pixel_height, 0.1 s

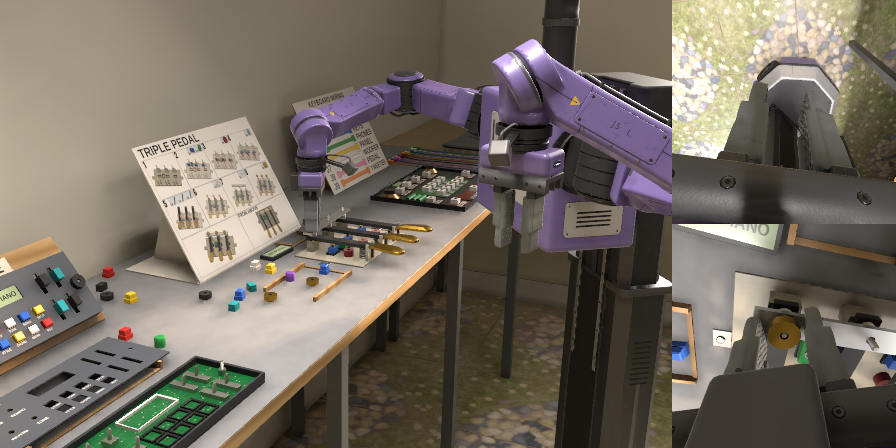R -53 530 1717, 0 100 0, 8 0 100, 33. L 235 332 1004, 0 100 0, -76 0 65, 27. Base. Camera 597, 0 30 96, 100 0 0

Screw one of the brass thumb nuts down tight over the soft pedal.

R311223066500499500500 L515238265 B500500500
